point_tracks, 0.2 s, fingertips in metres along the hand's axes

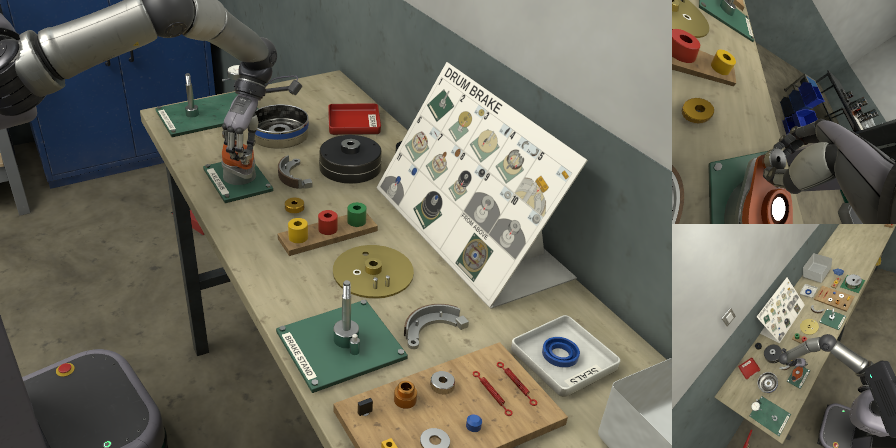R -188 -147 1567, 0 81 59, -46 52 -72, 21, tips 13 23 104, 20 57 105, 5 56 105, -9 34 55. Base. Camera 898, 0 -81 -59
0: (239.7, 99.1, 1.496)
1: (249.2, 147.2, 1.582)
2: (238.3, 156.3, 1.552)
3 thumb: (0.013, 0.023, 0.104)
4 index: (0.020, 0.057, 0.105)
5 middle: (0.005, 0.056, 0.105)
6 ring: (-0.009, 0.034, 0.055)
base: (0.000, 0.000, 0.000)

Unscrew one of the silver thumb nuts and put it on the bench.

0: (239.9, 99.0, 1.496)
1: (243.6, 148.5, 1.576)
2: (244.2, 154.8, 1.556)
3 thumb: (0.014, 0.040, 0.099)
4 index: (0.019, 0.048, 0.102)
5 middle: (0.005, 0.049, 0.102)
6 ring: (-0.009, 0.034, 0.052)
